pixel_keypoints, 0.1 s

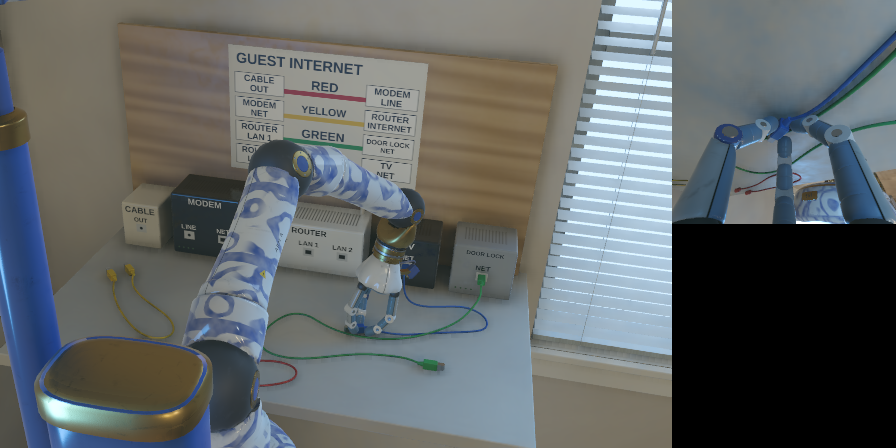R 50 196 1405, -30 90 32, 17 38 -91, 18, tips 0 -16 147, 14 9 147, -15 10 147. Base. Camera 848, 4 -88 -47

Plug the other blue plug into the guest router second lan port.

R544569500523644498526656502t500500500i497497500m498500500 B500500500
